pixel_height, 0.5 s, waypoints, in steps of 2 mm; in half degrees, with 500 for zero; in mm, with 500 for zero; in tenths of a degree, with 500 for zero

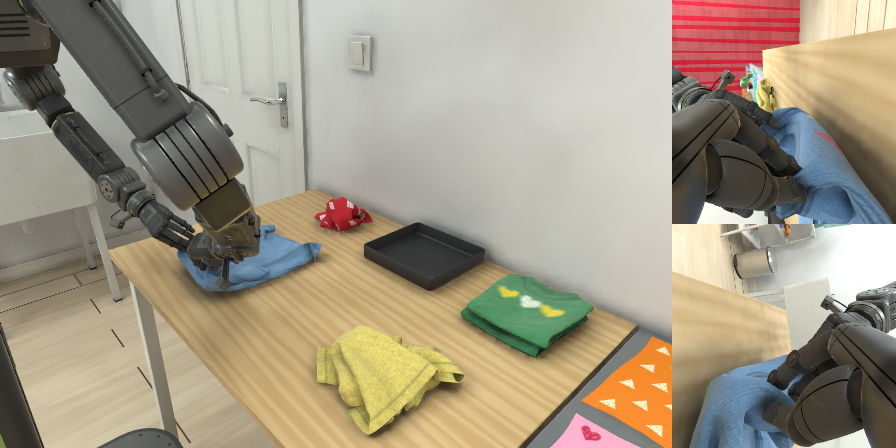R -255 482 849, 3 80 60, -94 -19 29, 0, tips 15 36 103, 23 47 106, 3 47 106, -11 41 103, -23 42 92. L -336 481 937, 70 70 16, -33 13 93, 0, tips 12 -34 106, 19 -44 106, 3 -44 106, -11 -39 103, -24 -40 92. Base. Camera 1311, 0 42 91, 100 1 0

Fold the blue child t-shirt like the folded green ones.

R199277406500518500500t501522489i493486493m501492496r500501500l500500500 L172255407501488500500t504473487i497517493m501508496l500500500 B500500500
